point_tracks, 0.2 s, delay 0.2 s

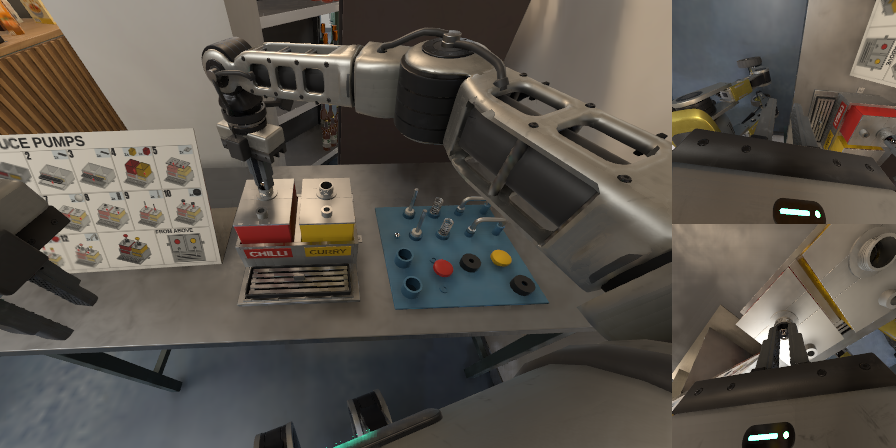R -150 -89 511, 0 66 75, 89 35 -31, 14. L -261 86 238, 0 66 75, 10 -75 66, 22. Base. Head -17 49. Camera 1267, 0 -66 -75
0: (247.6, 124.4, 0.422)
1: (256.6, 177.6, 0.517)
2: (269.4, 182.4, 0.506)
10: (-101.1, 233.7, 0.148)
11: (81.4, 291.2, 0.252)
12: (45.6, 334.3, 0.224)
base: (0.000, 0.000, 0.000)
head: (-0.299, 0.851)

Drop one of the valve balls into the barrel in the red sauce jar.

0: (247.6, 124.4, 0.421)
1: (253.3, 176.4, 0.519)
2: (273.0, 183.7, 0.504)
10: (-100.9, 233.6, 0.148)
11: (81.4, 291.2, 0.252)
12: (45.7, 334.2, 0.224)
